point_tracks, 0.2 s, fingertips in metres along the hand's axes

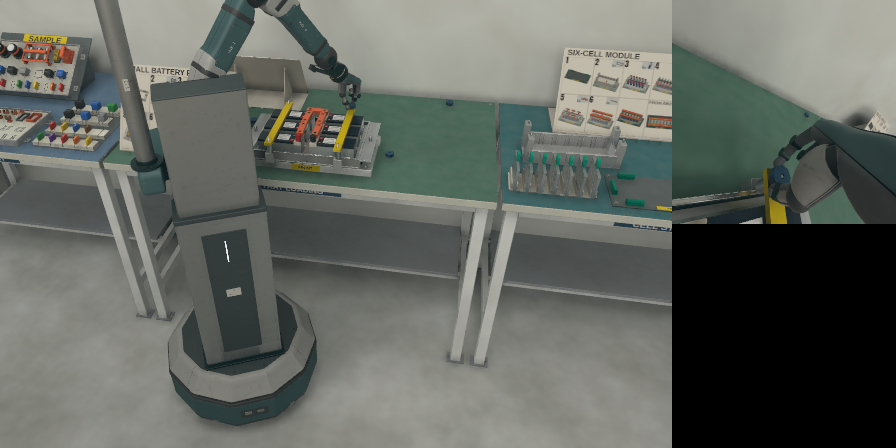R 53 -425 2082, 4 80 60, 76 -41 50, 9, tips 11 29 123, 22 62 124, 7 45 62. Base. Camera 1947, -1 -78 -63
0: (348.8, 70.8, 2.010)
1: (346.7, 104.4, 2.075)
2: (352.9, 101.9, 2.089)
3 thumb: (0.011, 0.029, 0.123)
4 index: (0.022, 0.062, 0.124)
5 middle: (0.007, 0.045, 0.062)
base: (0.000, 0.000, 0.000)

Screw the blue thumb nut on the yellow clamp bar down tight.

0: (349.8, 70.6, 2.009)
1: (348.4, 103.9, 2.076)
2: (352.7, 102.1, 2.086)
3 thumb: (0.023, 0.058, 0.111)
4 index: (0.020, 0.039, 0.114)
